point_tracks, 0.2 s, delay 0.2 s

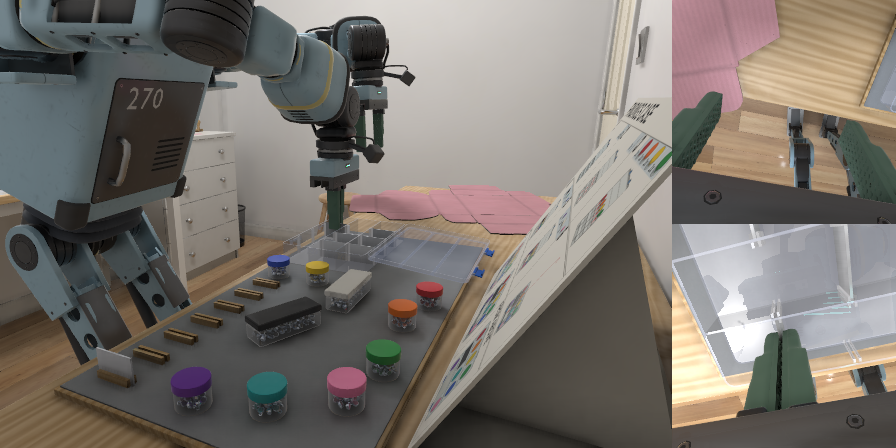R 0 -4 862, 1 97 26, -44 23 -87, 1. L 75 -173 1008, 6 97 24, -44 24 -87, 90. Base. Camera 265, 0 -97 -26
0: (334.6, 156.4, 0.831)
1: (337.4, 219.8, 0.871)
2: (332.5, 222.4, 0.853)
10: (367.1, 85.9, 0.979)
11: (359.4, 145.6, 0.960)
12: (378.3, 141.1, 1.055)
base: (0.000, 0.000, 0.000)

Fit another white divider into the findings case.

0: (334.3, 158.9, 0.831)
1: (339.2, 221.0, 0.879)
2: (330.5, 225.8, 0.847)
10: (367.1, 85.8, 0.979)
11: (359.4, 145.6, 0.960)
12: (378.3, 141.1, 1.055)
